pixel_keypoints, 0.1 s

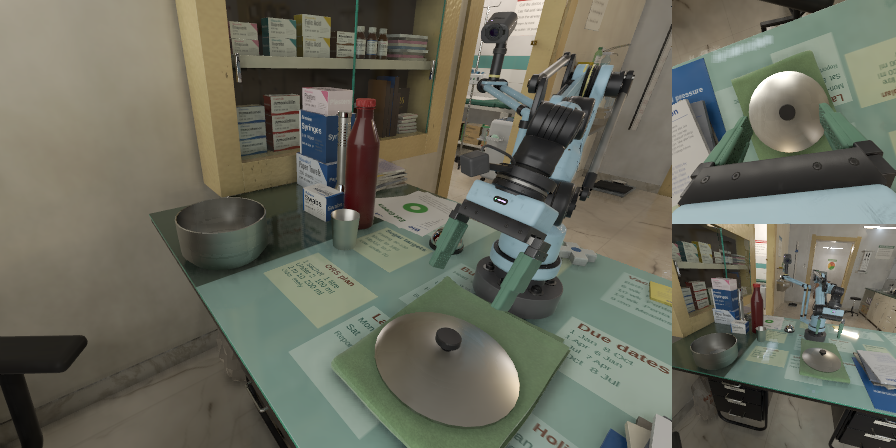R 178 73 443, -41 89 19, -50 -39 77, 94. Camera 428, 3 -89 -45

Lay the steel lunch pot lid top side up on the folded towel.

done
